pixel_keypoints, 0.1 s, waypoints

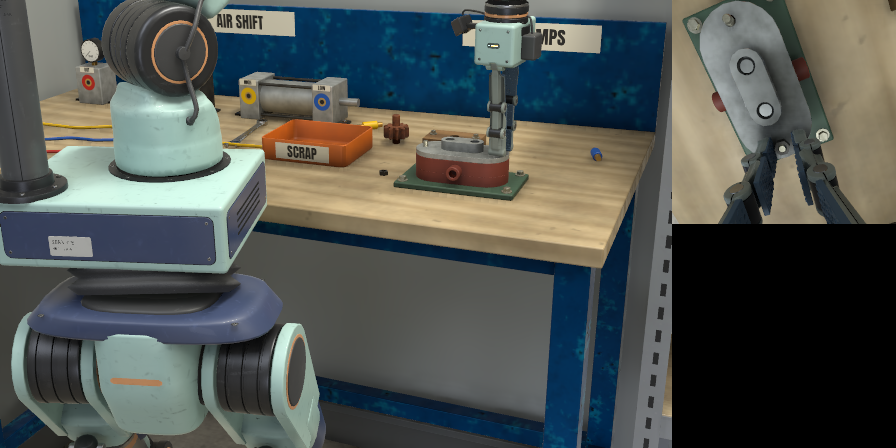R 253 -129 1446, 2 93 37, 50 -33 80, 19. Camera 487, -2 -93 -36

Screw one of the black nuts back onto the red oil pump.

R666257499661379498663367501
